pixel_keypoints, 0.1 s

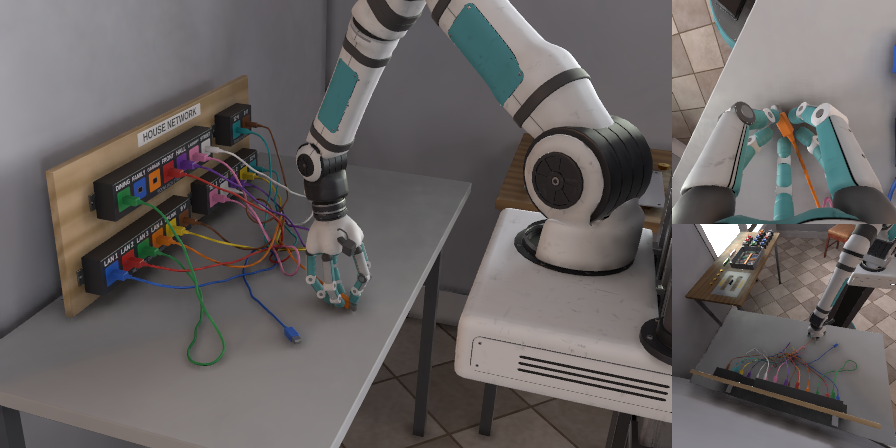R 14 127 1376, 15 95 28, -78 -6 63, 29, tips 0 -22 146, 21 -7 147, 14 19 147, -13 19 147, -22 -7 146. Base. Camera 707, 3 -91 -41

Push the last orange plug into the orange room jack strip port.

R497512500519609499495603501t500495502i500500500m501501500r500500500l499500500
